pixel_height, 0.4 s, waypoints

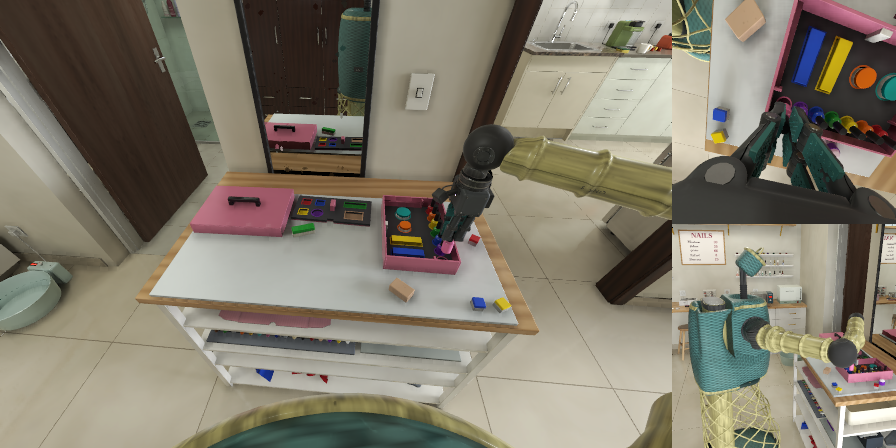R 297 475 483, 0 100 -1, 10 1 100, 9. Base. Head -7 43. Camera 617, 0 68 73, 100 0 0

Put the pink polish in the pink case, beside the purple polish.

R450241106500500499497 E500500
